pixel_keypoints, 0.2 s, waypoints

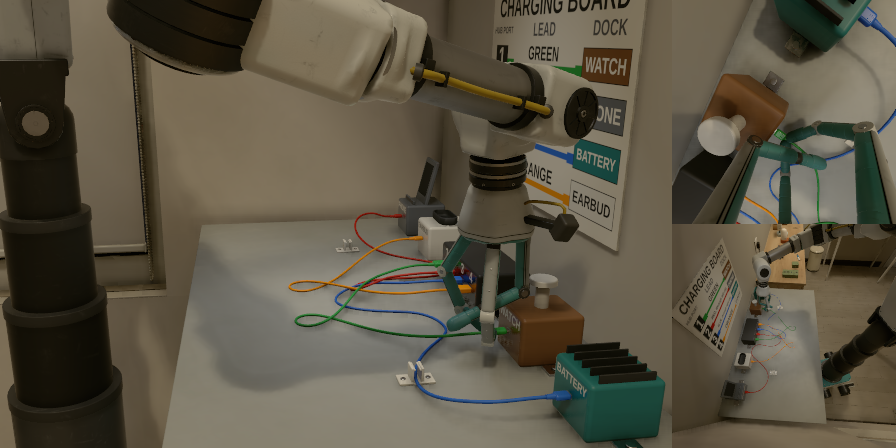R 187 145 794, 7 93 35, -97 14 -18, 35, tips 0 53 154, 4 8 171, -8 7 171. Base. Camera 362, 0 -96 -27

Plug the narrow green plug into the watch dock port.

R656543499670679498641687502t500499501i495491496m507492495 B500500500
